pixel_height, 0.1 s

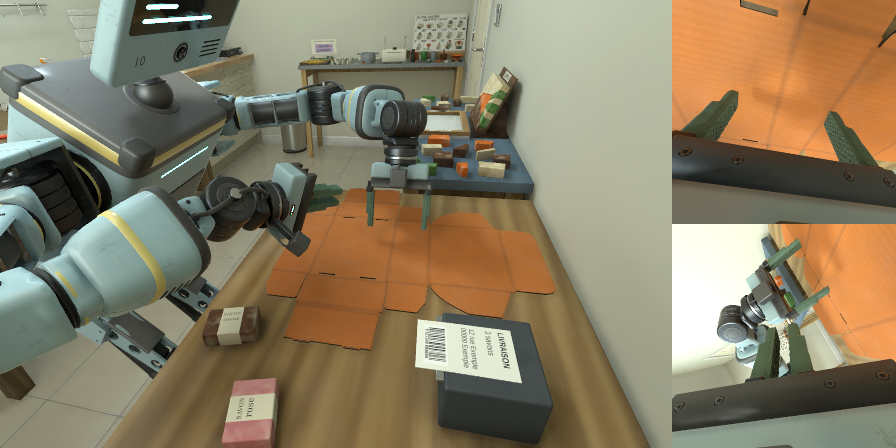R -20 282 574, 69 26 67, -33 94 -3, 12. L 109 394 663, -7 95 -30, 97 0 -23, 100. Base. Camera 438, -3 51 86, 100 5 0

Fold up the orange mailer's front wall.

R328201142495520537500 L396221045
